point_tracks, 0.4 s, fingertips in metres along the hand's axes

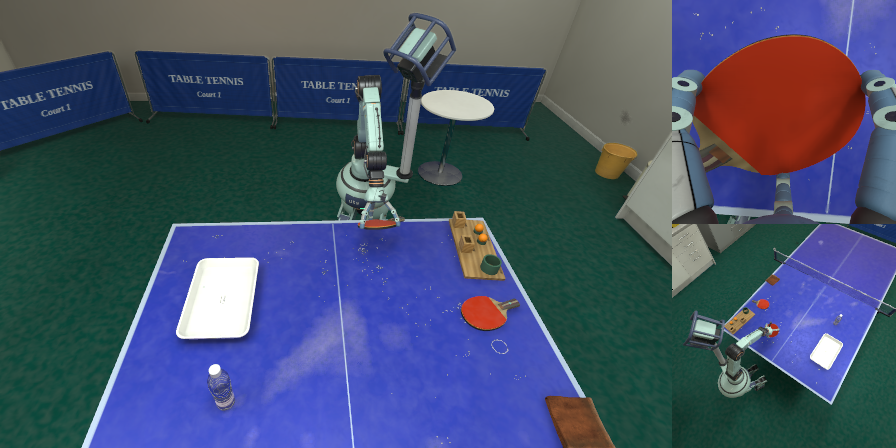R 165 -1 1519, 2 99 15, -95 -2 31, 142, tips 0 -87 143, 73 41 145, -73 41 145. Base. Camera 1178, 3 -76 -65
0: (375.4, 193.1, 1.500)
1: (395.6, 223.2, 1.494)
2: (356.2, 222.3, 1.543)
3 thumb: (0.000, -0.087, 0.143)
4 index: (0.073, 0.041, 0.145)
5 middle: (-0.073, 0.041, 0.145)
base: (0.000, 0.000, 0.000)

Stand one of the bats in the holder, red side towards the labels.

0: (375.5, 192.8, 1.501)
1: (395.3, 222.9, 1.494)
2: (356.7, 221.9, 1.543)
3 thumb: (0.000, -0.060, 0.150)
4 index: (0.049, 0.024, 0.152)
5 middle: (-0.046, 0.018, 0.152)
base: (-0.069, 0.046, -0.135)
